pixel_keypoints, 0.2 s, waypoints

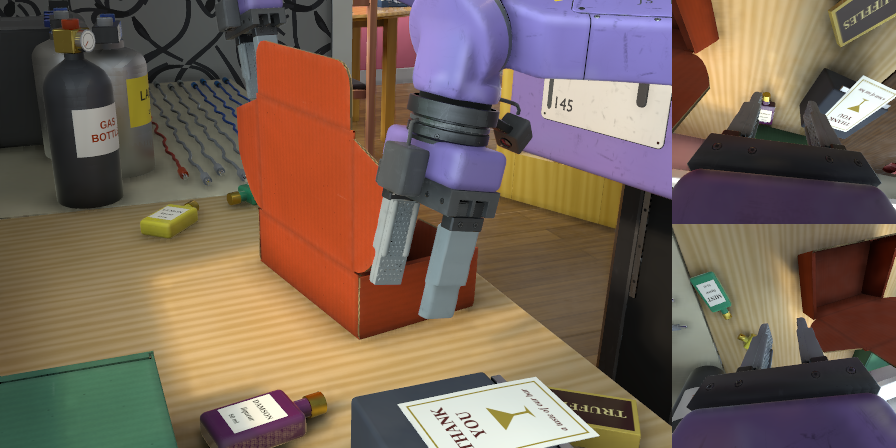R -96 -183 1016, 15 98 9, 49 1 -87, 36. L 62 50 619, -19 95 25, 50 31 -81, 60. Base. Camera 1119, 0 -93 -36

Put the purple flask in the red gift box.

R412159500419299501436290501 L474458464465711459420644464 B500500500
